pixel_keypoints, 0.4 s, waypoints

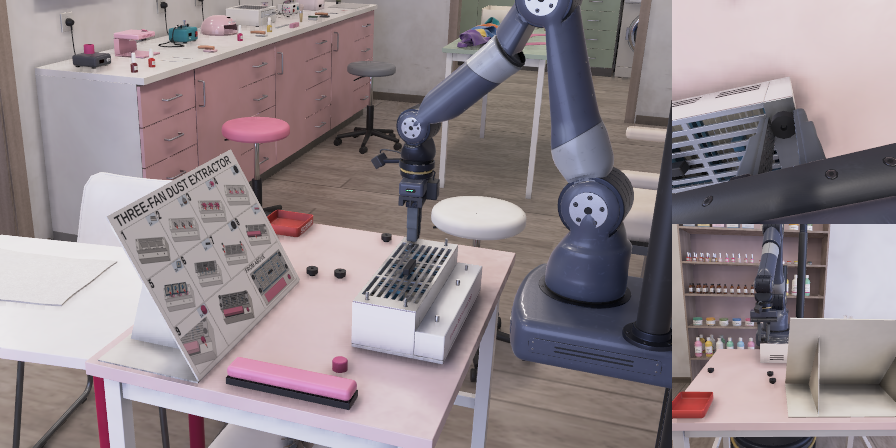R 156 17 1676, -1 93 36, 27 -34 90, 23. Base. Camera 718, 2 -94 -35

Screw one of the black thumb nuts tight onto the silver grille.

R579427499573519496579504503 B500500500
